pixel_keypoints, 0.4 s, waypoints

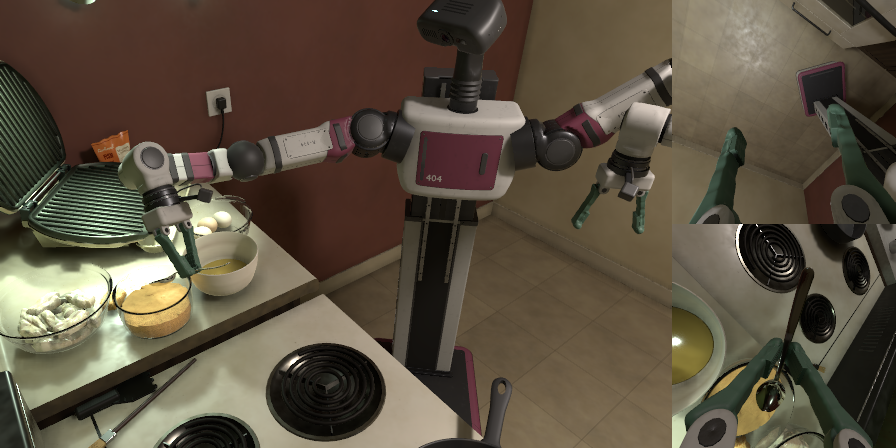R -271 83 937, 37 93 4, -34 17 -92, 6. L 539 -1 1006, -1 84 54, -99 -8 11, 100. Camera 775, 1 -84 -54

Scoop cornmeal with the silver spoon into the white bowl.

R320489533349573509339577518 L788417500
